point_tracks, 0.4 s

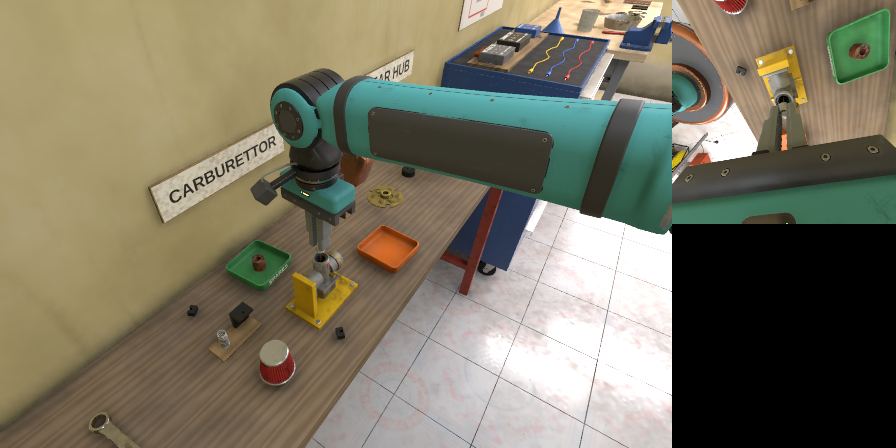R -27 26 614, 1 77 64, -76 -41 50, 8. Camera 563, -1 -77 -64
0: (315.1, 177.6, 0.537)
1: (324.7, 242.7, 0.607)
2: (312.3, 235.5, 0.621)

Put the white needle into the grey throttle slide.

0: (315.4, 184.9, 0.545)
1: (324.3, 248.1, 0.616)
2: (313.1, 241.4, 0.628)
